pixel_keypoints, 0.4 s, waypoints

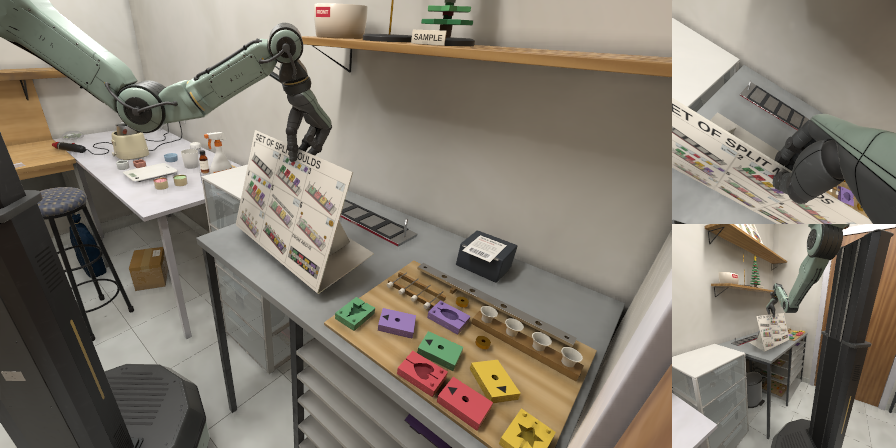R -96 -173 925, -31 91 27, 74 5 67, 0, tips 20 45 148, 31 61 149, 9 62 148, -14 52 68. Base. Camera 594, 3 -88 -48

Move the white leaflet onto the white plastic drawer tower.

R448307625436370614442372615t503524490i496488495m498491495r500500500 B500500500
